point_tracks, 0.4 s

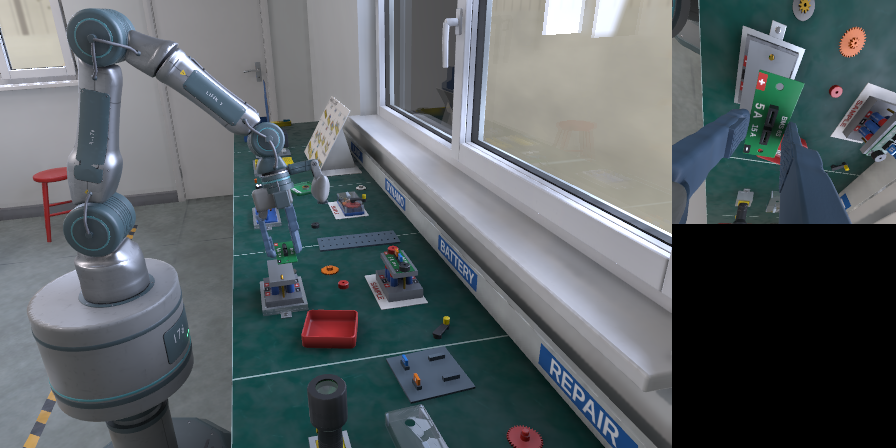R -96 54 1135, 23 96 17, 96 -26 12, 42. Base. Camera 629, -5 -92 -39
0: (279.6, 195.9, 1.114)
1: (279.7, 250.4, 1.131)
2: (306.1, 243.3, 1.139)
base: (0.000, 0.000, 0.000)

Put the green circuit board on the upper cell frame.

0: (274.7, 207.1, 1.142)
1: (276.4, 259.5, 1.160)
2: (298.0, 253.9, 1.166)
